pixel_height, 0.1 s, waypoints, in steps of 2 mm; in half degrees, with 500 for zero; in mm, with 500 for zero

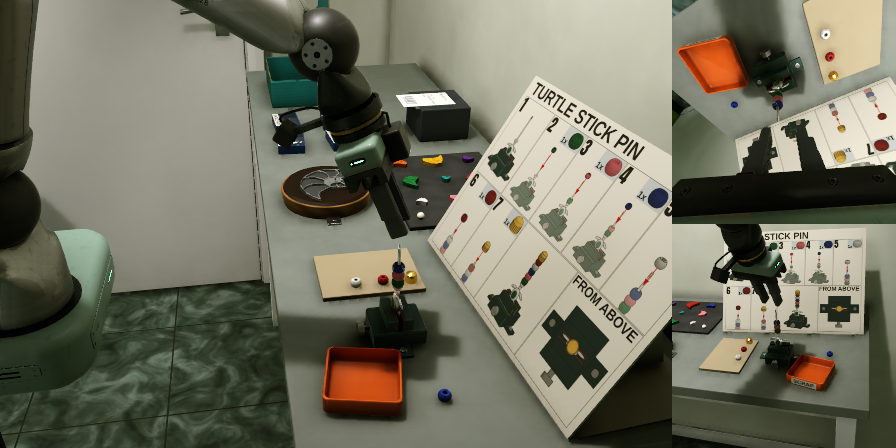R 73 389 680, 39 92 -7, 18 0 98, 28. Camera 1436, 0 50 86, 100 0 0

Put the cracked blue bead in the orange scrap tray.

R400239512500498500500
